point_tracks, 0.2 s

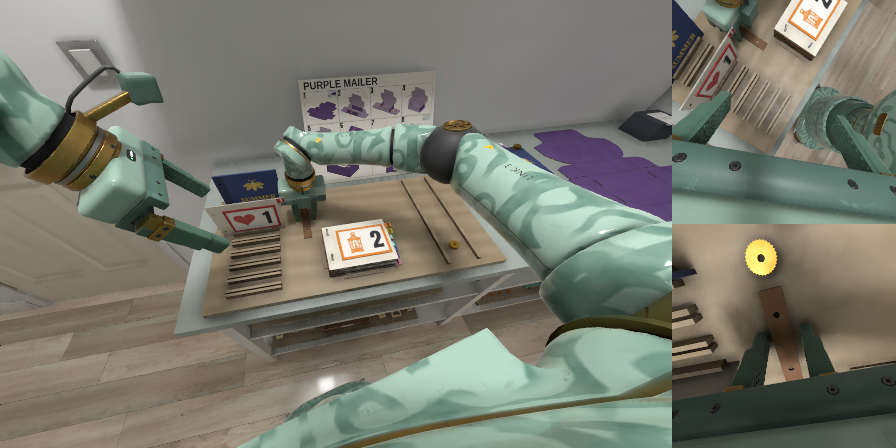R -85 -23 627, -2 63 78, 98 -14 13, 35. L -183 -15 318, 40 37 84, 51 67 -54, 110. Base. Head -21 51. Camera 505, 0 -63 -78
0: (300.3, 181.7, 0.534)
1: (294.8, 216.0, 0.624)
2: (314.6, 213.4, 0.631)
10: (96.8, 162.5, 0.217)
11: (216.7, 245.8, 0.283)
12: (197.8, 185.9, 0.353)
base: (0.000, 0.000, 0.000)
head: (-0.366, 0.894)

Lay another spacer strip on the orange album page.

0: (300.2, 182.3, 0.535)
1: (301.1, 215.7, 0.627)
2: (308.2, 214.8, 0.629)
10: (97.1, 162.3, 0.217)
11: (216.8, 245.7, 0.283)
12: (197.9, 185.8, 0.353)
